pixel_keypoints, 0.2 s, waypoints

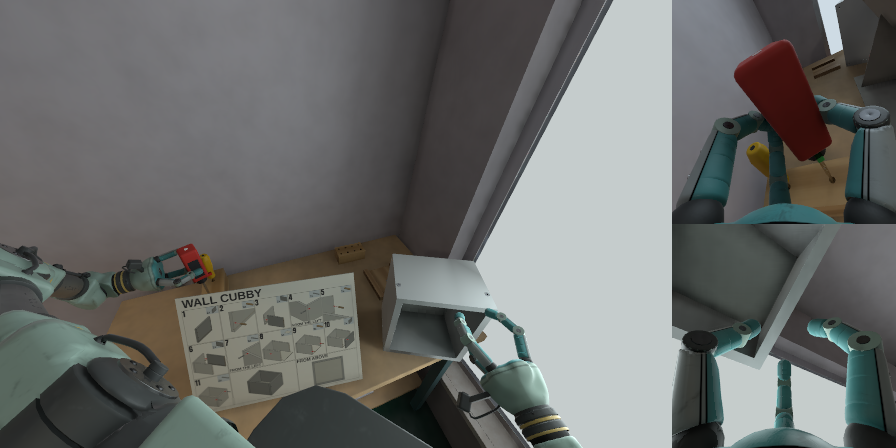R 288 207 471, -13 -58 80, 0 -81 -59, 59, tips 0 -37 146, 33 19 146, -32 19 146. L -406 115 657, 88 -22 41, 46 49 -74, 29, tips 0 38 145, 4 -14 140, -5 -15 140. Base. Head 28 36. Camera 1506, 0 -81 -59

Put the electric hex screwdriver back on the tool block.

R679745500629661504643628496i500500500m500500500 L313577503362564507362551497t500453474i469529461m530529464 B500500500
